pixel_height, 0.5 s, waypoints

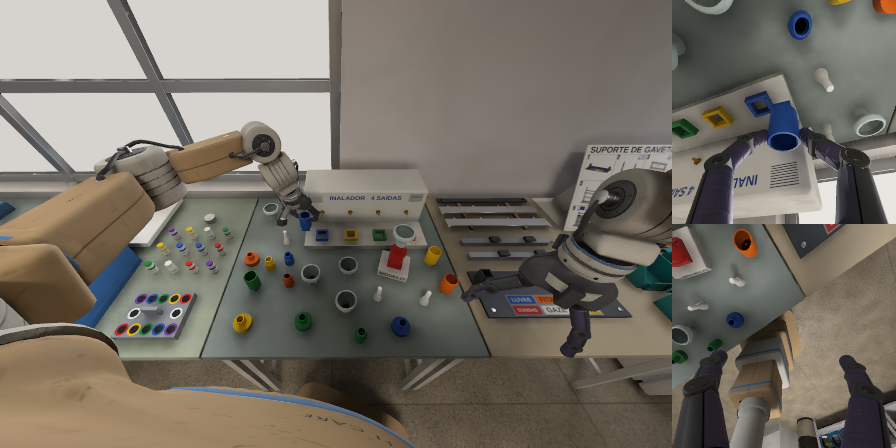R 299 380 146, -6 100 -8, 81 0 -59, 126, tips 0 -74 146, 0 74 147. L -99 487 508, 11 93 36, -96 0 29, 30, tips 0 23 145, 0 -23 146. Base. Head 21 45. Camera 616, 0 72 70, 100 0 0

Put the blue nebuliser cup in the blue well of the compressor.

R515320236t500500500i500500500 L320218113499494500485t500478491i500532486 B500500500
